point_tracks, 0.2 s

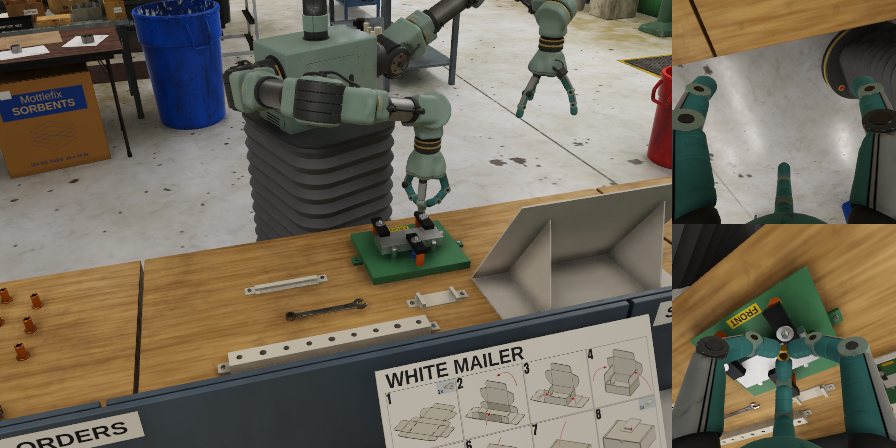R 208 -40 1392, 2 85 52, 69 36 -63, 8, tips 0 -13 132, 10 6 132, -10 6 132. L 544 -312 1554, 3 86 52, -83 31 -46, 142, tips 0 82 147, 71 -41 147, -71 -41 147. Base. Camera 788, -3 -86 -52
0: (425.5, 160.0, 1.330)
1: (418.0, 204.0, 1.401)
2: (427.3, 208.1, 1.383)
3: (0.000, -0.013, 0.132)
4: (0.010, 0.006, 0.132)
5: (-0.010, 0.006, 0.132)
10: (547.4, 59.8, 1.492)
11: (519.2, 111.8, 1.516)
12: (560.2, 98.7, 1.591)
13: (0.000, 0.082, 0.147)
14: (0.071, -0.041, 0.147)
15: (-0.071, -0.041, 0.147)
base: (0.000, 0.000, 0.000)

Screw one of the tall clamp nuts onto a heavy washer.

0: (426.4, 165.7, 1.340)
1: (420.3, 209.7, 1.408)
2: (426.9, 212.6, 1.396)
3: (0.000, -0.008, 0.129)
4: (0.002, 0.001, 0.126)
5: (-0.002, 0.002, 0.126)
10: (547.4, 60.0, 1.491)
11: (519.3, 112.0, 1.516)
12: (560.2, 98.7, 1.591)
